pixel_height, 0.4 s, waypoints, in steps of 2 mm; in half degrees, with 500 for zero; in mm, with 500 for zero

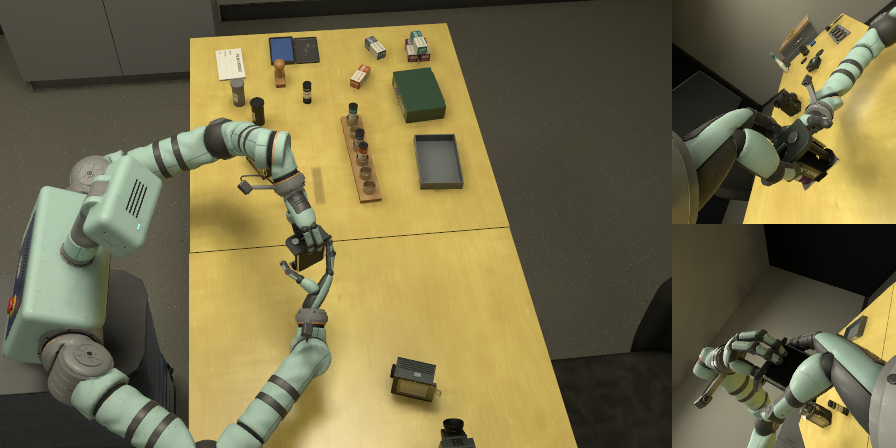R -45 1270 875, -56 -51 66, 77 -3 63, 81, tips 5 -2 104, 20 103 97, 3 105 102. L -37 1258 892, 11 98 -14, -57 18 80, 31, tips 13 -17 104, 18 -60 105, 3 -61 105. Camera 2258, 1 80 60, 100 -2 0

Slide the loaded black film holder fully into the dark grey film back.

R301253494500500500488t506528503i500502500m500500500 L305242500500500500485t501486497i500510498m500507498
